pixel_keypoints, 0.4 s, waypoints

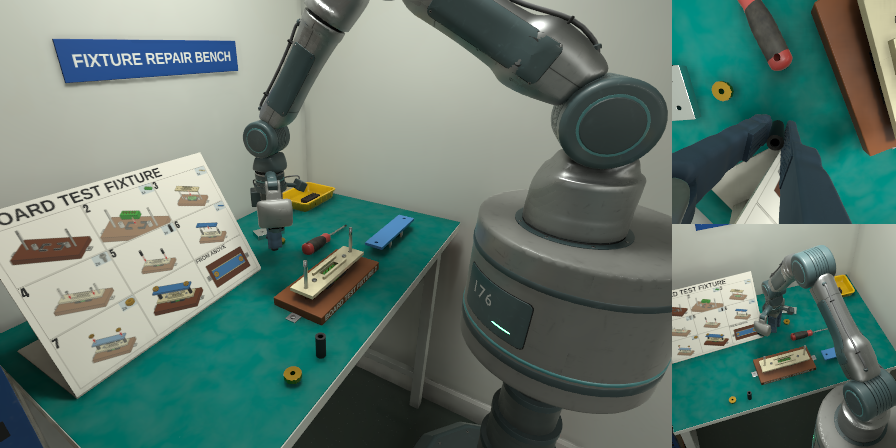R -145 43 888, 0 90 43, 22 42 -88, 17. Base. Camera 483, 0 -90 -43

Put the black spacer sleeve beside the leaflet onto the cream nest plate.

R484411447481484445488491457 B500500500
